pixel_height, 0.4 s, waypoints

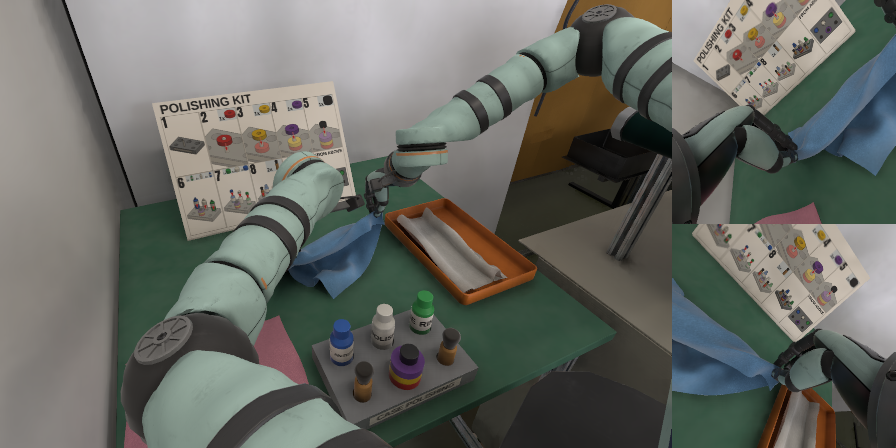R 81 423 636, 0 100 0, -39 0 92, 0, tips 14 37 102, 18 49 105, 3 43 105. L -77 428 527, 0 100 0, 55 0 -84, 0, tips 11 -29 103, 17 -38 104, 3 -44 102. Base. Camera 532, 0 58 82, 100 0 0

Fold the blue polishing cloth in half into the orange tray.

R376210111500501500500t500512495i498488496m500497498 L290246108500499500500t503483493i499512494m500500500 B500500500
